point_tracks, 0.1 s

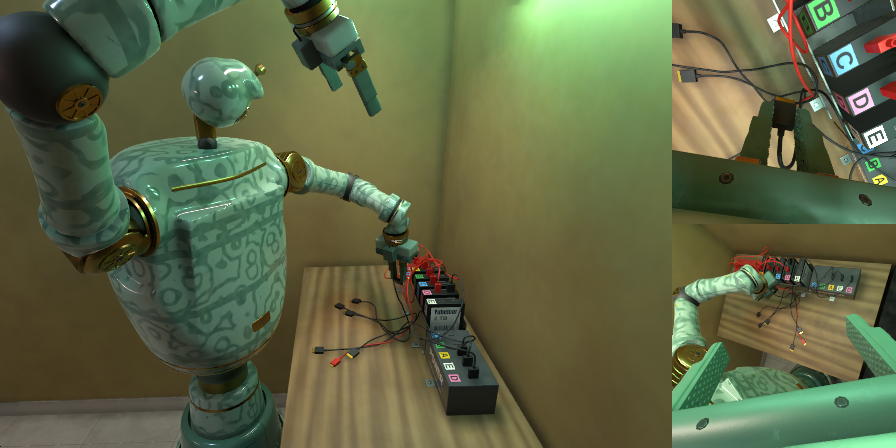R 26 -206 593, 41 56 72, 47 55 -69, 110. L 179 149 1081, 13 88 46, 76 21 -62, 21. Base. Camera 700, -2 -94 -34
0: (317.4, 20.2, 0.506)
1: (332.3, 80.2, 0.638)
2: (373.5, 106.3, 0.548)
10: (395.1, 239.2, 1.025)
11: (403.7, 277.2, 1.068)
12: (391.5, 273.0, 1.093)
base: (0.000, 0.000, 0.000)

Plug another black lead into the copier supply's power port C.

0: (317.4, 20.2, 0.506)
1: (332.4, 80.3, 0.637)
2: (373.5, 106.3, 0.548)
10: (396.5, 239.2, 1.021)
11: (401.8, 277.4, 1.065)
12: (396.4, 274.9, 1.080)
